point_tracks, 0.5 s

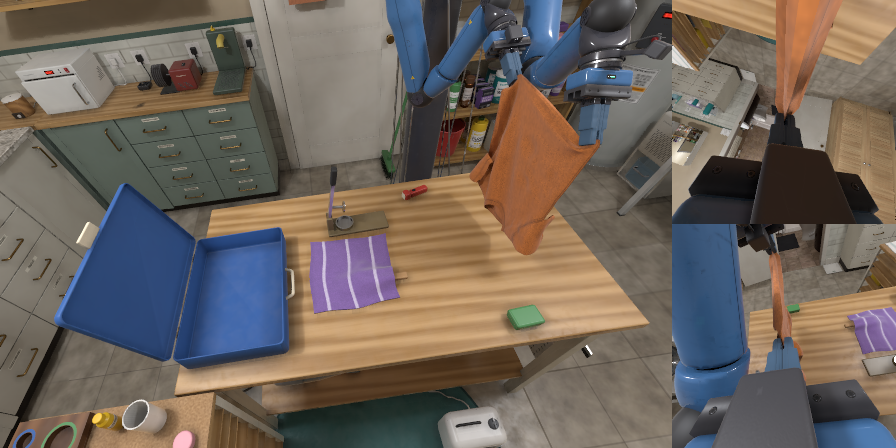R 459 -374 792, 15 98 -14, -99 15 -3, 3. L 498 -166 603, -2 99 14, 99 0 11, 3. Base. Camera 837, -8 -65 -75
0: (503.1, 35.4, 0.809)
1: (517.9, 76.6, 0.792)
2: (509.1, 77.8, 0.792)
10: (598.4, 73.2, 0.586)
11: (595.1, 138.3, 0.604)
12: (584.4, 137.9, 0.602)
base: (0.000, 0.000, 0.000)

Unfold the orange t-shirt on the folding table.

0: (502.9, 35.3, 0.809)
1: (517.3, 76.6, 0.793)
2: (509.3, 77.6, 0.792)
10: (598.5, 73.6, 0.586)
11: (594.9, 138.6, 0.604)
12: (585.1, 138.3, 0.602)
base: (0.000, 0.015, 0.000)
